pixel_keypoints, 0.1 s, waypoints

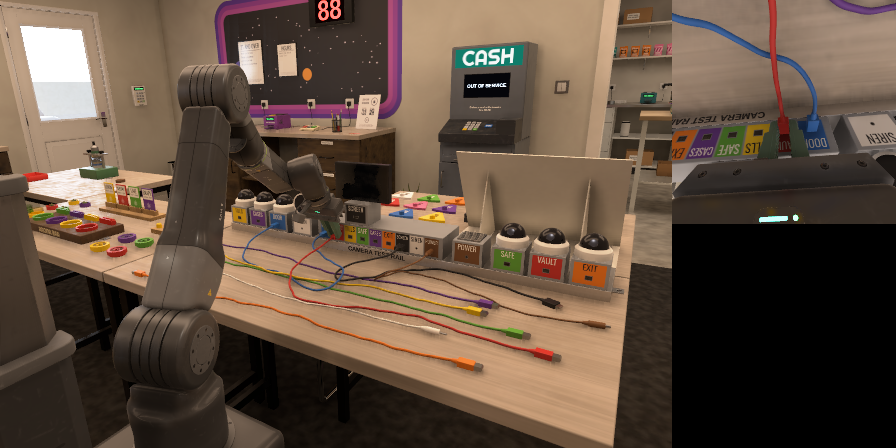R -5 25 1272, 31 69 65, -83 -13 54, 14. Base. Camera 453, -3 -96 -29

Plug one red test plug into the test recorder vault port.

R483466500504514498491510503 B499500500
